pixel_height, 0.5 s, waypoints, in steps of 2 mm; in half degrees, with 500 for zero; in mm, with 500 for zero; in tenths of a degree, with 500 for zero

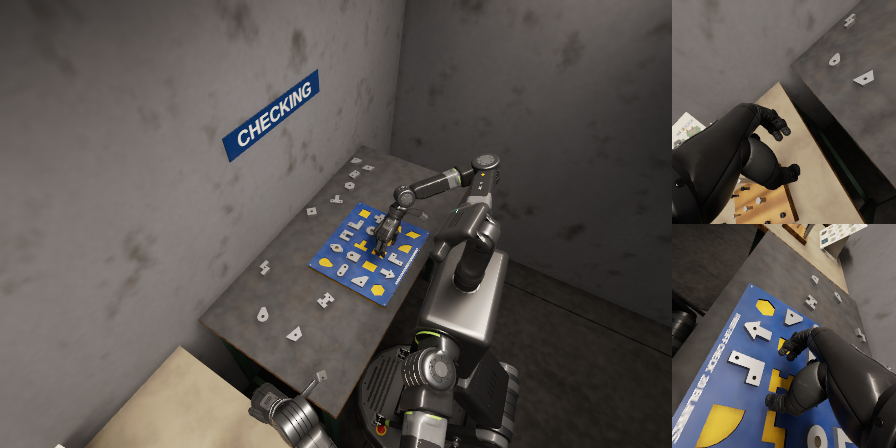R 170 1135 842, 3 100 -2, -68 0 -73, 60, tips 15 9 124, 24 84 126, 6 84 125, -10 40 60, -22 40 54. L -178 983 237, 0 100 0, 81 0 -59, 44, tips 15 -17 124, 24 -76 125, 7 -76 125, -10 -40 66, -21 -39 59. Base. Camera 2050, -2 76 65, 100 3 0

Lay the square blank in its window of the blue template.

R360230462503581500504t500498500i500502500m500502500r500500504l501499505 L276405534500500500499t500501500m500500500r500500500l500500500 B500500500
